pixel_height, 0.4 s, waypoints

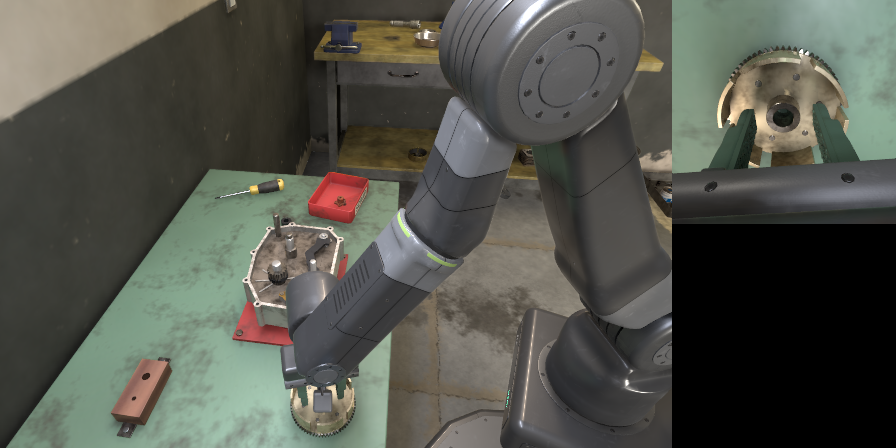R -32 640 336, 0 100 0, -98 0 -18, 48. Camera 676, -1 64 77, 100 1 0

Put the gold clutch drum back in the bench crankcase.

R322396025
